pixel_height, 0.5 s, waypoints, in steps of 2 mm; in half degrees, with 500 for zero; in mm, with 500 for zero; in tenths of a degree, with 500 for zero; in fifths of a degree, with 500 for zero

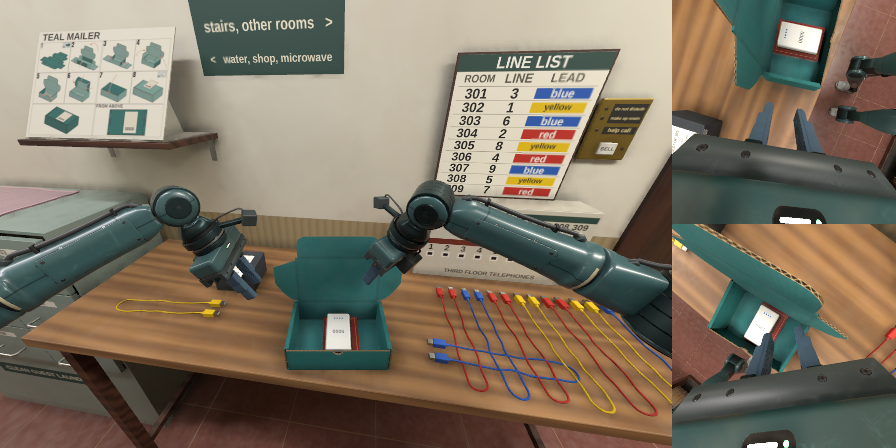R 83 329 410, -30 90 32, 74 1 68, 30. L -172 338 384, 41 90 12, 1 13 -99, 30. Base. Head 0 27. Camera 1334, 0 45 89, 100 0 0

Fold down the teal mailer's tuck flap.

R395257517503451502500 L252284499 B500500500
